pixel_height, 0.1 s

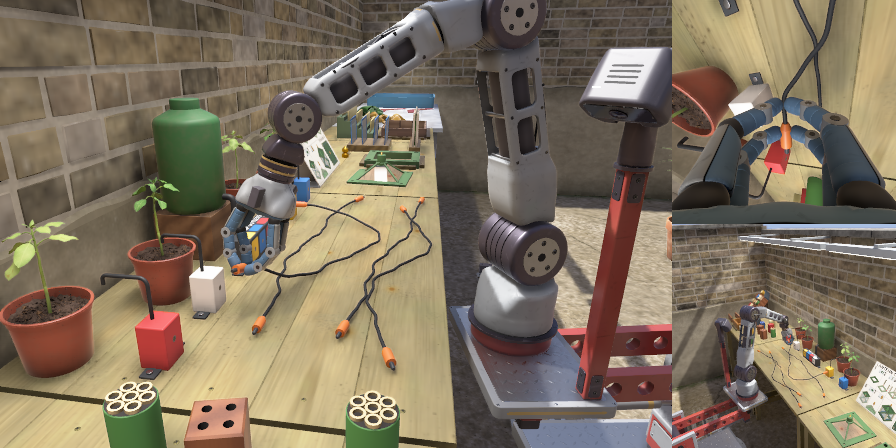R -149 322 742, -33 94 -9, 89 28 -37, 0, tips 18 -8 148, 18 8 148, -18 14 146, -18 -10 145. Base. Camera 409, 0 33 95, 100 1 0

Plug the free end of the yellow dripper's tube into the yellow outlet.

R255252093495519498499t500532479i500457467m500461474r500538475 B500500500
